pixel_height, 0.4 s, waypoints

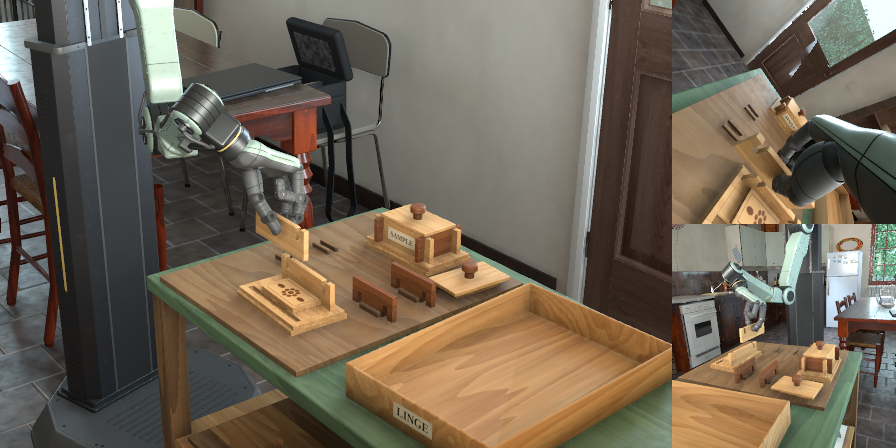R -97 774 1807, 22 94 -27, 80 -1 60, 4, tips 20 43 148, 31 66 150, 9 66 150, -13 51 68. Base. Camera 913, 0 39 92, 100 0 0

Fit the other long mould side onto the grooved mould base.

R275253121495503502496t503524490i497488495m499487494r499501500 B500500500
